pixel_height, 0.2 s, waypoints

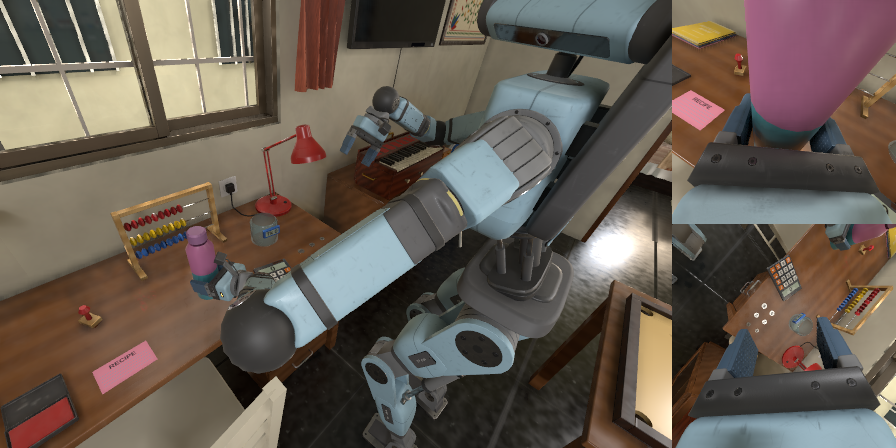R 95 359 837, -40 85 -34, -84 -48 -24, 74. L -300 642 579, -94 18 29, 29 0 96, 65. Camera 813, 6 59 80, 100 -10 0

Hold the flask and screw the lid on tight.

R350158444512486499500 L223267171501516500487
